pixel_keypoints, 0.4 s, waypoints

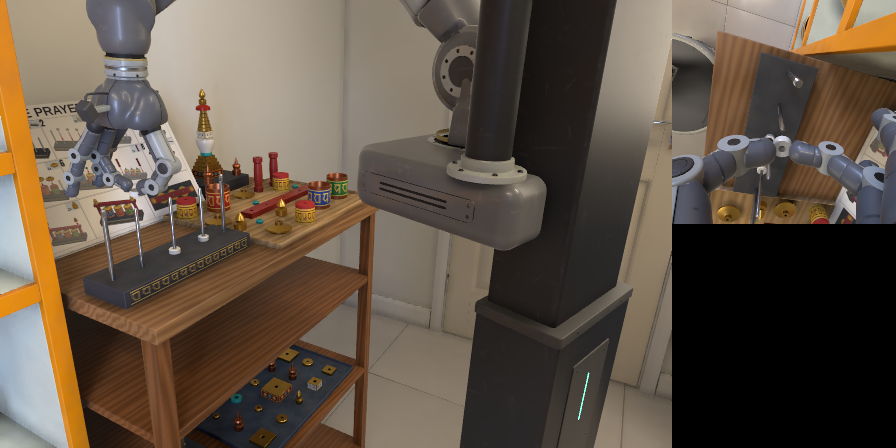R -322 -54 813, -8 93 36, -95 -18 26, 11, tips 0 -20 158, 30 95 176, 0 15 160, -30 95 176. Base. Camera 396, 2 -94 -34

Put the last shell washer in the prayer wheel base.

R297399527306507526296504522t500505497i500500500m500493497r500500500
